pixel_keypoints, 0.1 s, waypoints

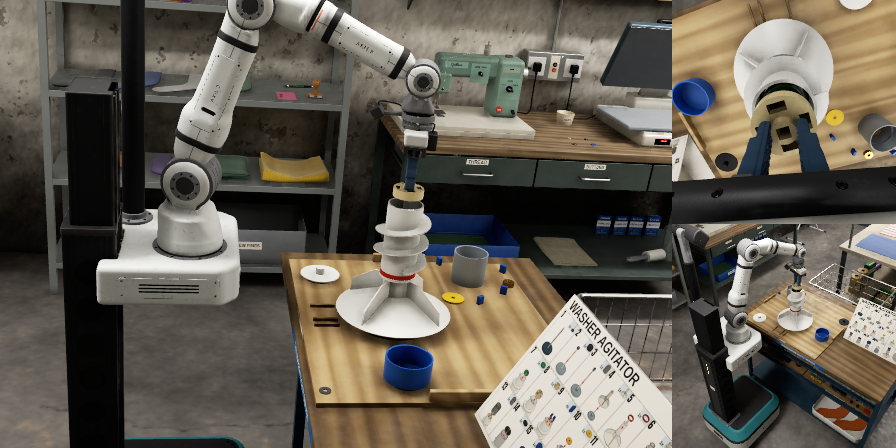R 157 -90 1789, -9 92 38, 9 -37 93, 23. Base. Camera 917, 9 -92 -37

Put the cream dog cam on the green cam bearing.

R578357501571442502571433499 B500500500
